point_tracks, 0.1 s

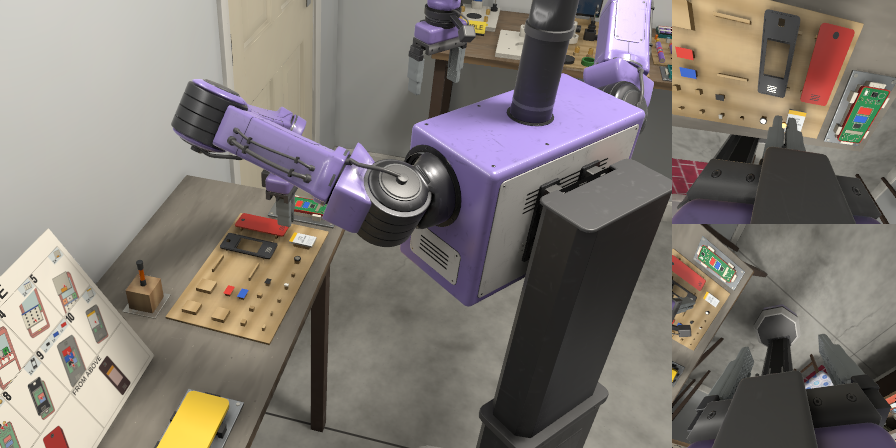R 199 -290 1386, -2 80 61, 82 -33 47, 94. L -106 -13 1451, -3 80 60, 29 -57 77, 7. Base. Camera 962, 3 -80 -61
0: (440.3, 22.1, 1.314)
1: (411.7, 86.5, 1.360)
2: (454.1, 73.3, 1.413)
10: (283.8, 169.0, 1.379)
11: (287.1, 213.4, 1.461)
12: (282.6, 220.6, 1.440)
base: (0.000, 0.000, 0.000)

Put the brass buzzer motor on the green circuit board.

0: (440.4, 22.1, 1.314)
1: (411.7, 86.5, 1.360)
2: (454.1, 73.4, 1.413)
10: (282.8, 151.5, 1.434)
11: (286.1, 195.2, 1.517)
12: (282.2, 201.5, 1.497)
